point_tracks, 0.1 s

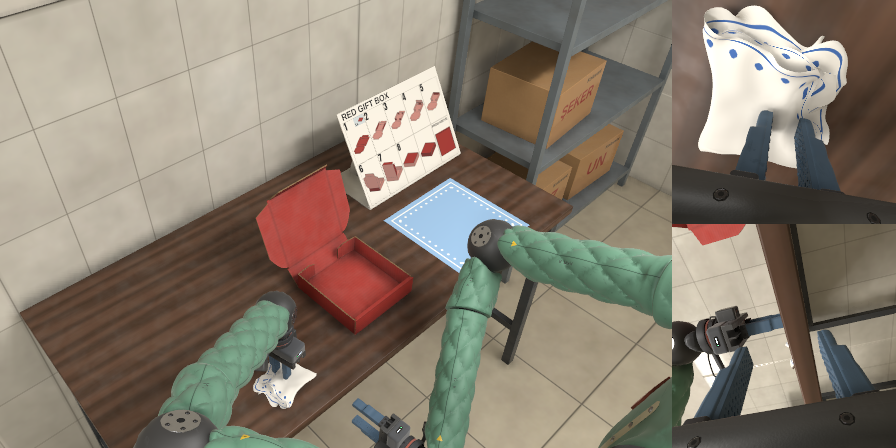R 50 415 1345, -75 -45 49, 0 74 67, 58. L -125 335 1411, 0 74 68, -83 -38 41, 21. Base. Camera 1214, 0 -74 -68
0: (401.6, 446.7, 1.286)
1: (358.2, 402.8, 1.319)
2: (357.4, 421.7, 1.371)
10: (277.3, 337.1, 1.329)
11: (273.4, 364.7, 1.419)
12: (287.6, 373.3, 1.402)
base: (0.000, 0.000, 0.000)

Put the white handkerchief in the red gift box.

0: (401.6, 446.7, 1.286)
1: (358.2, 402.8, 1.319)
2: (357.3, 421.7, 1.371)
10: (284.5, 339.9, 1.329)
11: (280.4, 367.1, 1.420)
12: (294.4, 376.1, 1.402)
